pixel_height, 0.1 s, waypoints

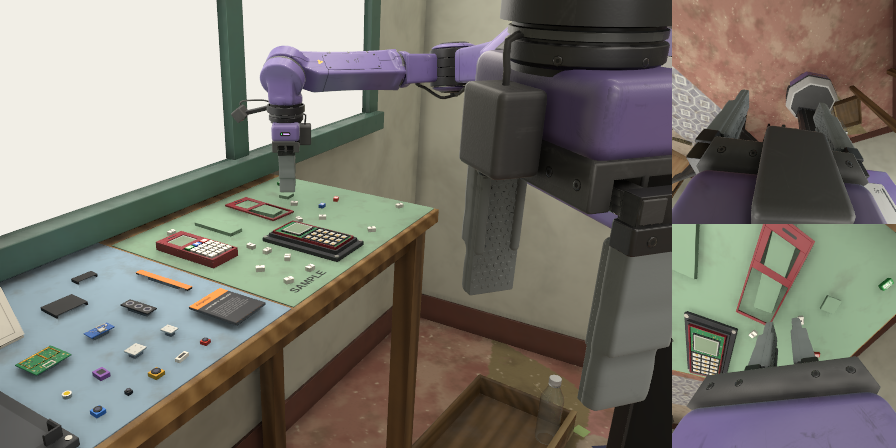R -90 377 1145, 0 100 -1, -3 1 100, 23. L 103 157 270, 0 100 0, -29 0 96, 94. Base. Camera 432, 0 37 93, 100 -1 0

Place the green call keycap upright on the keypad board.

R281166055501447500500 L542316274 B500500500
